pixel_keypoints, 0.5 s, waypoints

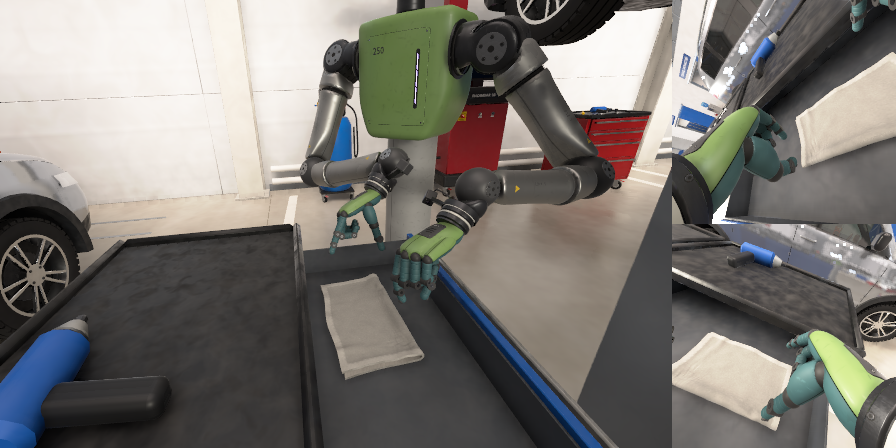R 47 54 695, 5 100 2, -98 5 -21, 72, tips 15 -13 123, 15 106 124, 7 44 74, -10 41 66, -21 39 60. L 140 127 548, -5 99 16, 92 -1 39, 19, tips 15 -23 124, 15 -71 125, 6 -43 74, -10 -40 66, -22 -39 59. Camera 1163, -4 -92 -40

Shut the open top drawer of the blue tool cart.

R471406505495483512453486491t500500500i500501500m500500500l500500500 L655471523636557562629562548t500500500i500500500m500500500r500500500l500500500
